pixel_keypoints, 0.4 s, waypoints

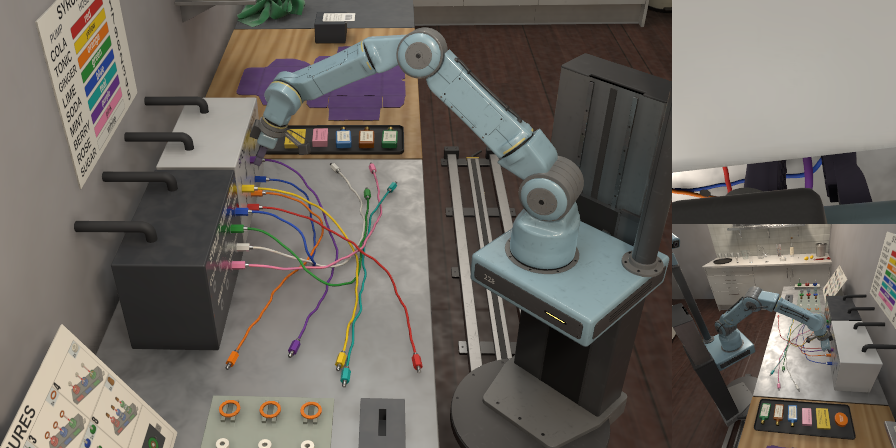R -188 -157 1925, -39 74 55, 5 -59 81, 16. Base. Camera 1128, -3 -81 -58

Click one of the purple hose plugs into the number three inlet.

R440343500421410496424394503 B500500500
